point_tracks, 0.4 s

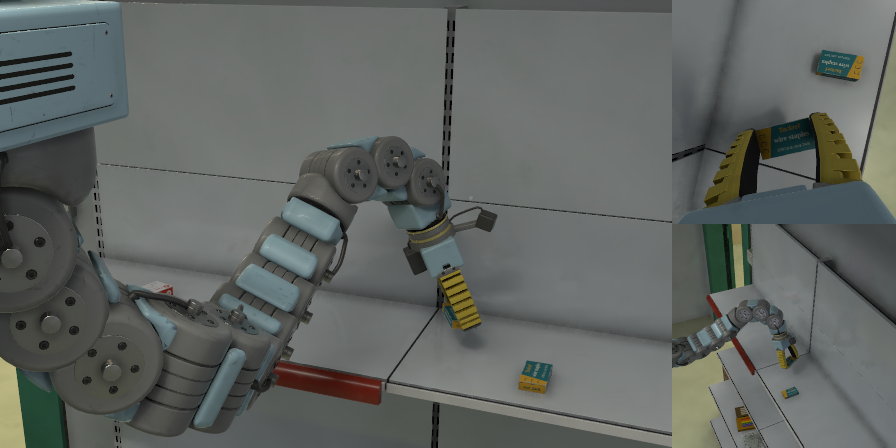R 193 134 1261, 40 87 31, 9 30 -95, 64. Base. Camera 564, 0 -95 -30
0: (434.6, 243.7, 1.224)
1: (456.9, 301.3, 1.301)
2: (470.1, 323.5, 1.221)
base: (0.000, 0.000, 0.000)

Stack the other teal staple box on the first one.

0: (483.1, 256.0, 1.180)
1: (513.0, 319.5, 1.240)
2: (512.7, 342.2, 1.166)
